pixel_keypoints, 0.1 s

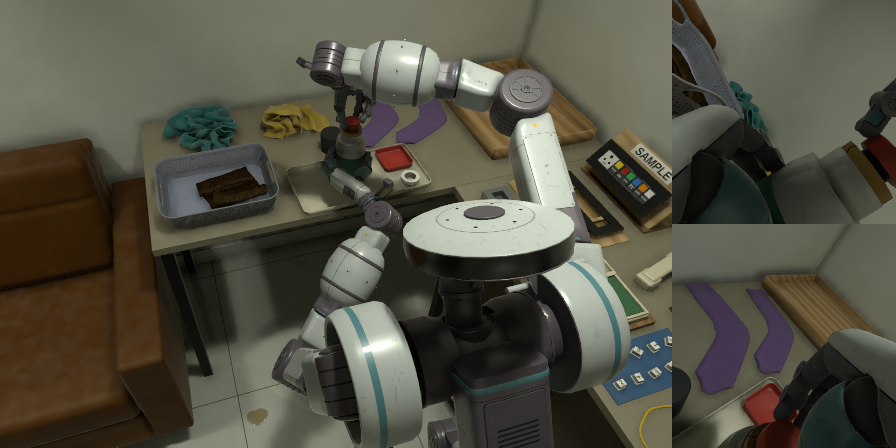R 44 -296 1440, -3 68 73, 71 -51 50, 39, tips 22 26 153, 30 85 154, 6 86 154. L 42 -201 1516, 13 -73 68, 99 12 -5, 78, tips 26 -10 154, 31 -109 155, 6 -108 154. Base. Camera 1890, 2 -68 -73

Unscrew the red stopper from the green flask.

R517285501512347502517335500t503535489i499480494m501491496 L509440504527402504499397504t500450489i498532496m499518497 B500500500
